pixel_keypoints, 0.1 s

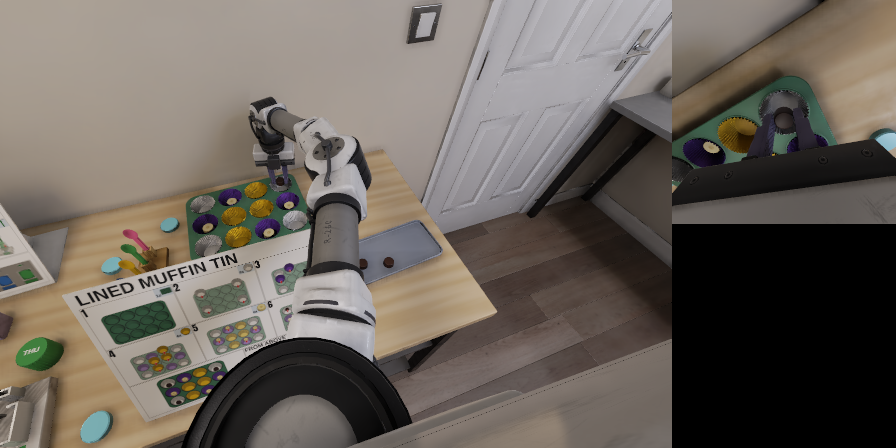R -175 -140 889, 0 61 79, 100 -6 5, 27. Base. Head -16 52. Camera 669, 0 -62 -79

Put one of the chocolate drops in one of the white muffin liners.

R438392517438438515450437515 B500500500
